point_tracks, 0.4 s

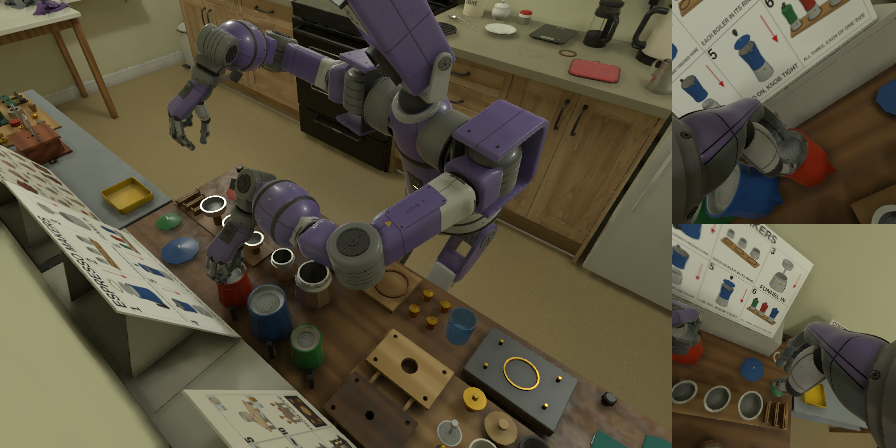R -333 -197 961, 0 72 70, -81 41 -42, 16, tips 15 31 124, 24 62 125, 6 62 125, -10 40 66. L -248 107 943, 0 72 70, 66 -52 54, 33, tips 15 -23 124, 23 -71 125, 6 -70 125, -10 -40 66. Base. Camera 832, 0 -72 -70
0: (181.9, 92.7, 0.878)
1: (202.4, 137.8, 0.969)
2: (187.9, 142.6, 0.954)
3: (0.015, 0.031, 0.124)
4: (0.024, 0.062, 0.125)
5: (0.006, 0.062, 0.125)
6: (-0.010, 0.040, 0.066)
10: (218.6, 232.7, 0.860)
11: (237.7, 262.3, 0.958)
12: (219.7, 275.4, 0.929)
13: (0.015, -0.023, 0.124)
14: (0.023, -0.071, 0.125)
15: (0.006, -0.070, 0.125)
16: (-0.010, -0.040, 0.066)
base: (0.000, 0.000, 0.000)

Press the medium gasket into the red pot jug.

0: (181.9, 92.7, 0.878)
1: (202.3, 137.9, 0.969)
2: (187.9, 142.7, 0.954)
4: (0.023, 0.062, 0.125)
10: (219.5, 236.2, 0.868)
11: (238.6, 265.2, 0.966)
12: (220.6, 278.3, 0.937)
14: (0.024, -0.071, 0.125)
15: (0.006, -0.071, 0.125)
16: (-0.010, -0.040, 0.067)
